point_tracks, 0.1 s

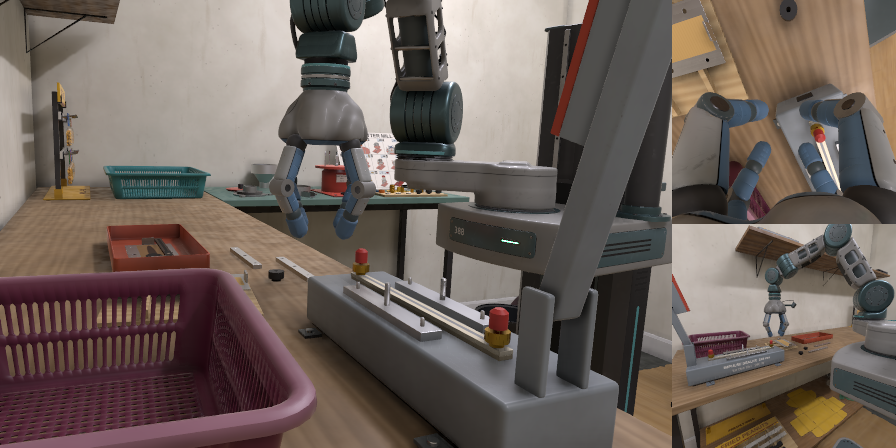R -19 -4 698, -4 99 15, 73 13 -68, 56, tips 0 -37 158, 36 0 158, 0 38 157, -36 0 158. Camera 230, 3 -99 -15
0: (323.1, 122.6, 0.680)
1: (299.1, 216.4, 0.723)
2: (342.2, 224.0, 0.672)
3: (0.000, -0.037, 0.158)
4: (0.036, 0.000, 0.158)
5: (0.000, 0.038, 0.157)
6: (-0.036, 0.000, 0.158)

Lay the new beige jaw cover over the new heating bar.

0: (285.2, 121.0, 0.704)
1: (263.1, 208.3, 0.783)
2: (306.6, 223.3, 0.661)
3: (0.000, -0.074, 0.158)
4: (0.075, 0.000, 0.158)
5: (0.000, 0.075, 0.157)
6: (-0.074, 0.000, 0.157)
